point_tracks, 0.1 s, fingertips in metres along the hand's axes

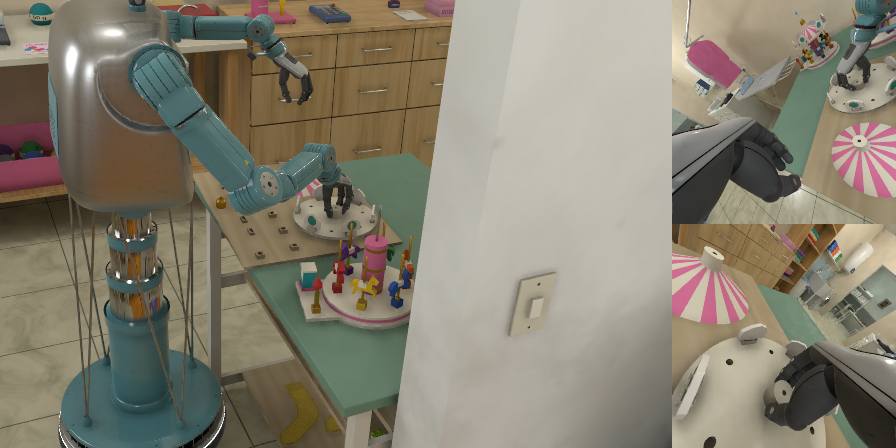R -1 -37 2171, -6 87 49, 62 -35 70, 26, tips 15 24 124, 21 65 126, 4 66 125. L -120 -363 2355, -3 86 51, -97 -14 18, 18, tips 15 -30 124, 21 -63 125, 4 -63 125. Base. Camera 1084, 7 -87 -50
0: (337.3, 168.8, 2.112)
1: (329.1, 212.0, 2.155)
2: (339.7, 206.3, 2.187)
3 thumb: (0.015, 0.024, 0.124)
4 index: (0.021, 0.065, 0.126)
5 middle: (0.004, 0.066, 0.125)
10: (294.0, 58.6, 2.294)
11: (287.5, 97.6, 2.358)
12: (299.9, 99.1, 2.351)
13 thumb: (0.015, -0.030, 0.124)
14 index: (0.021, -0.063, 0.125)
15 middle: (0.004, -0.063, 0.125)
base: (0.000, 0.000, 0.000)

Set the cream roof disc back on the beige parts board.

0: (340.1, 159.9, 2.088)
1: (333.6, 202.6, 2.137)
2: (340.8, 198.8, 2.158)
3 thumb: (0.018, 0.057, 0.112)
4 index: (0.020, 0.042, 0.117)
5 middle: (0.004, 0.056, 0.121)
10: (293.9, 58.6, 2.294)
11: (287.3, 97.5, 2.358)
12: (299.9, 99.1, 2.351)
